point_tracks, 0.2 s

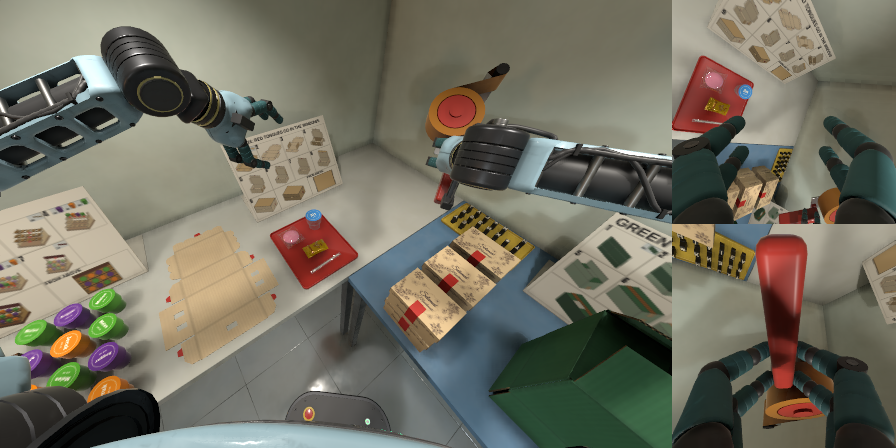R 252 -142 479, 30 -28 91, -93 -30 21, 16, tips 18 -17 128, 19 15 128, -19 15 129, -19 -17 129. L -151 -177 472, 30 -1 95, 30 -95 -11, 81, tips 19 49 131, 19 -48 131, -19 -48 131, -19 48 131. Base. Head 6 49. Camera 669, 0 -66 -75
0: (466.1, 157.0, 0.369)
1: (461.7, 158.7, 0.475)
2: (444.2, 154.6, 0.482)
3: (0.018, -0.017, 0.128)
4: (0.019, 0.015, 0.128)
5: (-0.019, 0.015, 0.129)
6: (-0.019, -0.017, 0.129)
10: (217.3, 113.1, 0.357)
11: (269.6, 115.0, 0.466)
12: (256.7, 162.3, 0.477)
13: (0.019, 0.049, 0.131)
14: (0.019, -0.048, 0.131)
15: (-0.019, -0.048, 0.131)
16: (-0.019, 0.048, 0.131)
base: (0.000, 0.000, 0.000)
head: (0.098, 0.851)

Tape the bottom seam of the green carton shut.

0: (480.1, 145.3, 0.345)
1: (466.9, 139.5, 0.448)
2: (455.8, 138.0, 0.452)
3: (0.019, -0.005, 0.123)
4: (0.019, -0.007, 0.118)
5: (-0.019, -0.008, 0.116)
6: (-0.019, 0.008, 0.117)
10: (217.1, 113.2, 0.357)
11: (269.5, 115.0, 0.465)
12: (256.6, 162.4, 0.477)
head: (0.101, 0.851)
